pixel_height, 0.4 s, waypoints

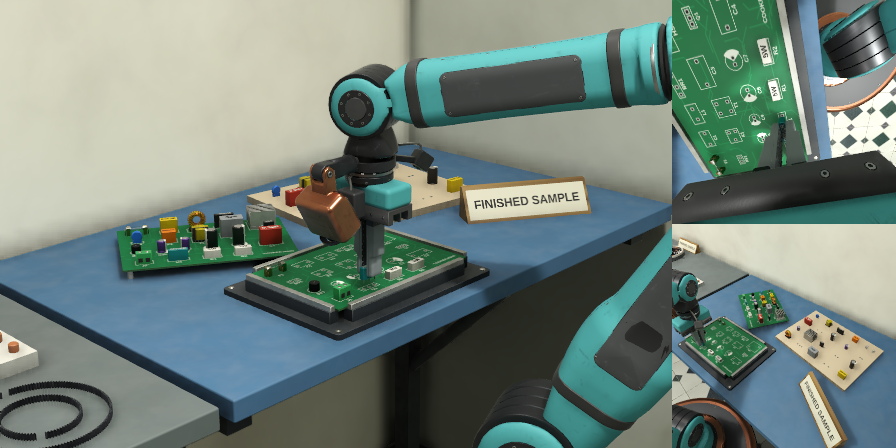R 38 541 1398, 0 100 0, 71 0 -71, 7. Base. Camera 601, 0 33 95, 100 1 0

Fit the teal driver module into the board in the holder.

R368274046500500500497 B500500500
